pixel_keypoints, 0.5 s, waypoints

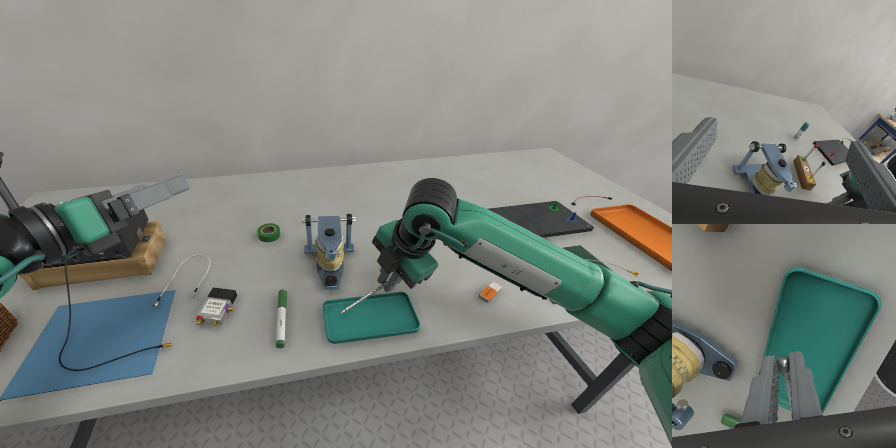R 100 114 624, -19 66 73, 54 69 -48, 11. L -259 -50 457, 54 -44 72, 79 -3 -61, 110. Camera 554, 0 -80 -60

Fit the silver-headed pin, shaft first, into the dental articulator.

R561497397529528435538537458 L227503500
